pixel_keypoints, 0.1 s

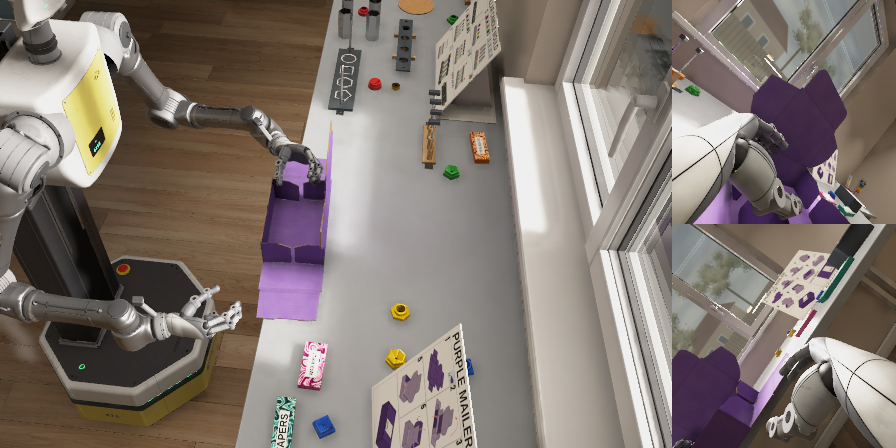R -267 179 1538, 68 -58 46, 74 50 -46, 63, tips 12 11 134, 25 90 135, 6 90 135, -11 43 71. L -110 -122 1693, -6 80 -60, -97 9 22, 71, tips 12 -9 135, 25 -95 135, 6 -96 135, -10 -97 131. Base. Camera 2056, 2 -67 -74

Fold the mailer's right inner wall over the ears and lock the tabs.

R362670521388605518412638516t500500500i500500500m500500500r500500500 L462382502441434502475428501t499504500i500500500m500500500r499500500 B500500500
